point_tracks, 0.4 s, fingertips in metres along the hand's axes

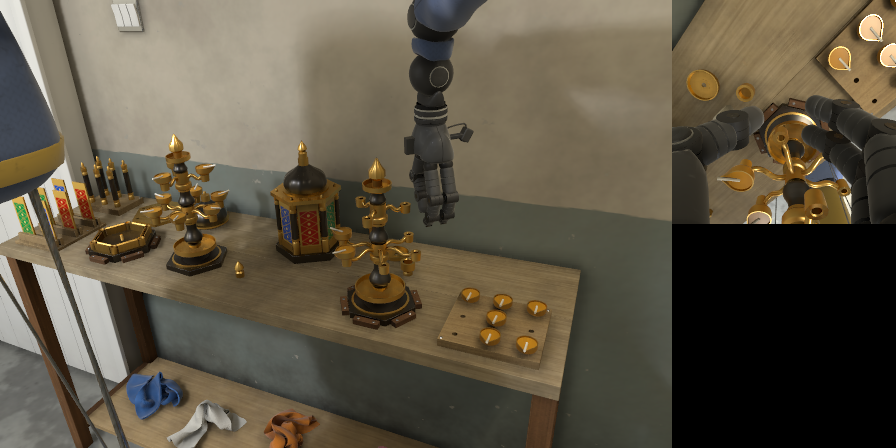R 184 -29 1083, 7 89 45, 24 42 -88, 37, tips 0 -30 177, 15 29 178, -15 29 178. Camera 643, -6 -90 -44
0: (429.4, 150.2, 1.029)
1: (423.3, 202.8, 1.108)
2: (434.6, 214.2, 1.058)
3 thumb: (0.000, -0.030, 0.177)
4 index: (0.015, 0.029, 0.178)
5 middle: (-0.015, 0.029, 0.178)

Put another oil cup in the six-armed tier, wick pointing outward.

0: (451.1, 165.2, 1.004)
1: (451.1, 217.8, 1.081)
2: (448.3, 230.9, 1.032)
3 thumb: (0.000, -0.030, 0.176)
4 index: (0.015, 0.028, 0.178)
5 middle: (-0.015, 0.028, 0.178)
